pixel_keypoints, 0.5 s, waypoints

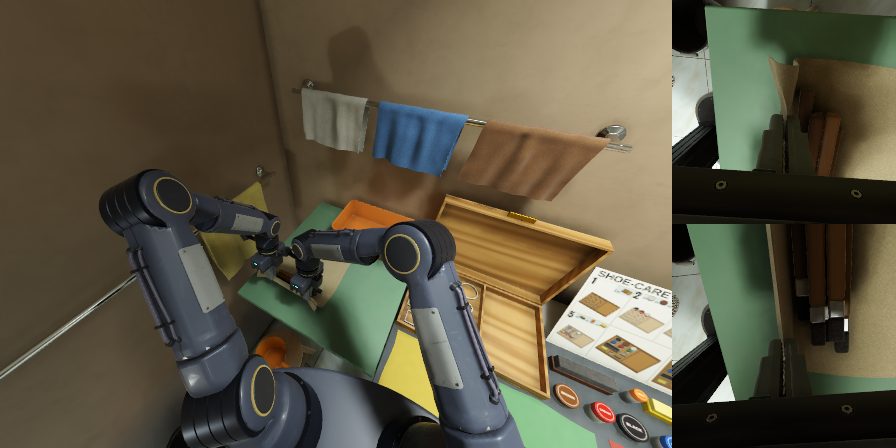R -94 232 732, -9 79 60, 50 -49 72, 2. L -225 179 784, -8 80 60, 50 -49 72, 2. Base. Head 15 45. Camera 735, 0 -70 -71

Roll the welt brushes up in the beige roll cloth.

R480548536473594508478586520 L442519533443558520437565507 B500500500 E501500
